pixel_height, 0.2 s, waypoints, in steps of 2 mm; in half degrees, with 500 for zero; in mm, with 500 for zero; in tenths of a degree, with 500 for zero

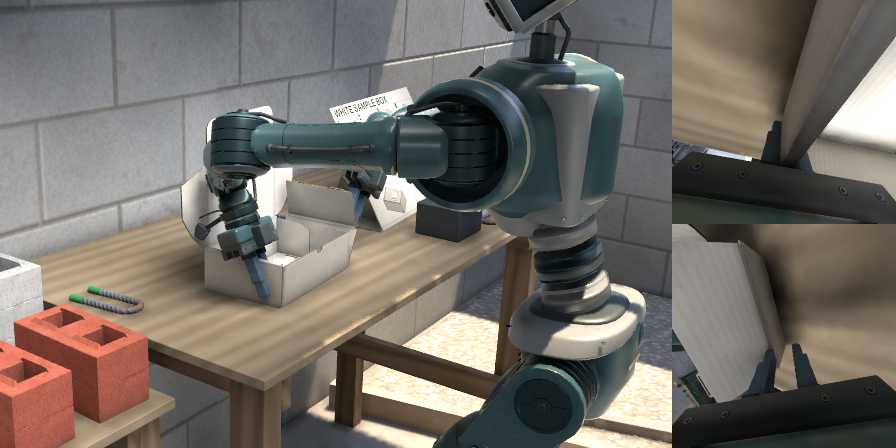R 47 537 1739, -28 81 -51, 39 58 71, 24. L -102 588 1472, 36 91 -20, 49 0 87, 9. Base. Camera 1398, 1 30 95, 100 -4 0

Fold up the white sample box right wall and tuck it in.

R341221431500500500512 L266290403499501499497 B500500500
